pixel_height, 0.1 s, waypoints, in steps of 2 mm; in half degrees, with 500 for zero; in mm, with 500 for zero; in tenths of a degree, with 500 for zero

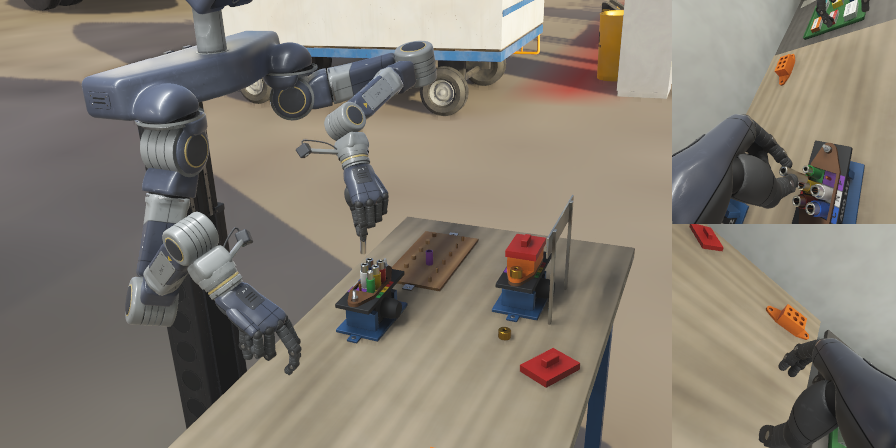R -157 662 979, 0 100 0, 88 0 -47, 69, tips 15 5 125, 24 88 126, 6 89 126, -10 40 66, -21 39 60. L 11 606 1331, 1 100 0, -29 1 96, 1, tips 15 -36 124, 16 -58 126, 7 -44 66, -10 -41 59, -22 -40 53. Base. Camera 1668, -3 40 92, 100 7 0

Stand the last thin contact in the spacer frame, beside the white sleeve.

R269357503500500499502t500500500i500500500m500500500r500500500l500500500 L358260501500500500499t501494498i501506498m499500500r499499499l500499499 B500500500
